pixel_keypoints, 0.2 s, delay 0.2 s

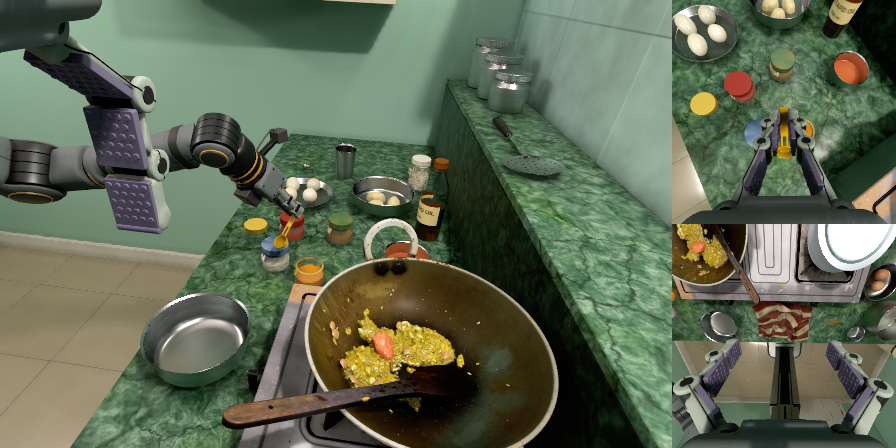R -104 33 139, -5 84 54, -13 53 -84, 106. L -89 -31 754, 40 42 81, 81 26 -53, 10. Camera 543, 4 -84 -54

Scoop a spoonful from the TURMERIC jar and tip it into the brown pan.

R085081498314498500088893500 L430459478480483476473477472
